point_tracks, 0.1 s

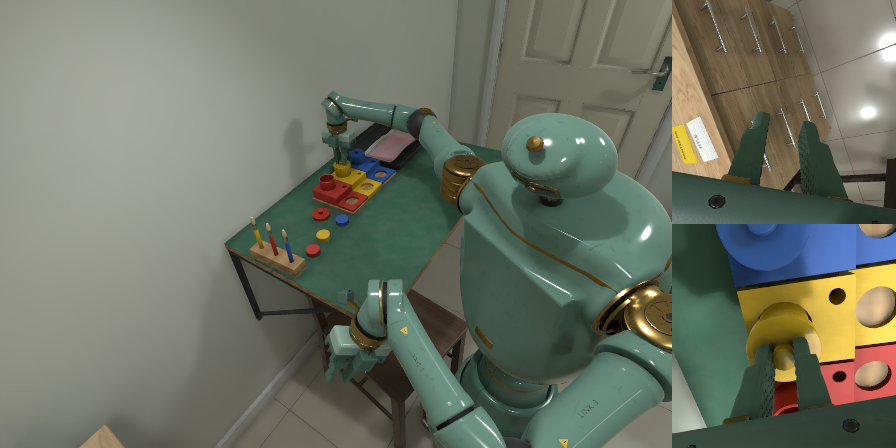R 20 -226 1393, 11 76 64, 84 27 -47, 17. L 5 295 758, -38 78 50, 89 16 43, 25. Base. Camera 1782, -12 -75 -65
0: (336.8, 129.5, 1.316)
1: (336.2, 159.0, 1.401)
2: (344.9, 161.0, 1.384)
10: (363.5, 335.1, 0.698)
11: (347.9, 374.1, 0.768)
12: (327.3, 374.3, 0.748)
base: (0.000, 0.000, 0.000)

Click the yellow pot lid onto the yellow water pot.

0: (336.6, 127.2, 1.310)
1: (338.0, 157.5, 1.392)
2: (342.7, 158.6, 1.382)
10: (363.7, 335.2, 0.698)
11: (348.1, 374.2, 0.767)
12: (327.5, 374.4, 0.748)
